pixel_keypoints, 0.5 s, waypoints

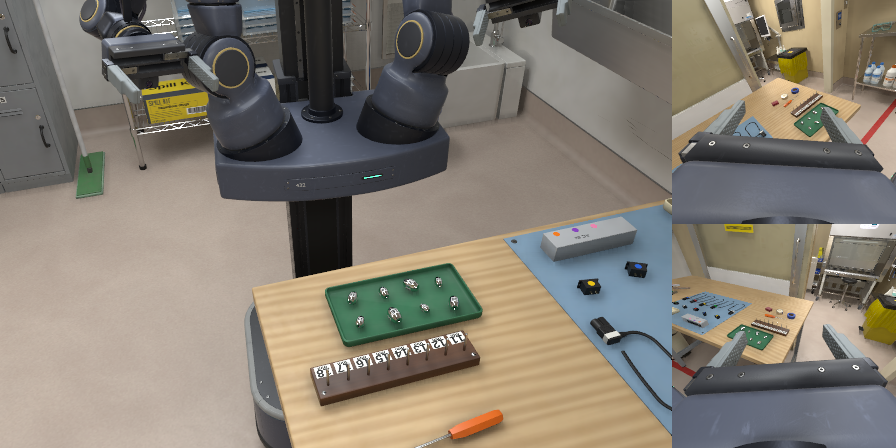R -230 -194 837, 61 60 -51, -76 27 -59, 110. L 271 -293 873, -30 72 -62, -86 8 51, 110. Camera 625, -2 -80 -60

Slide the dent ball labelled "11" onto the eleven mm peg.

R302248498380296502298323505
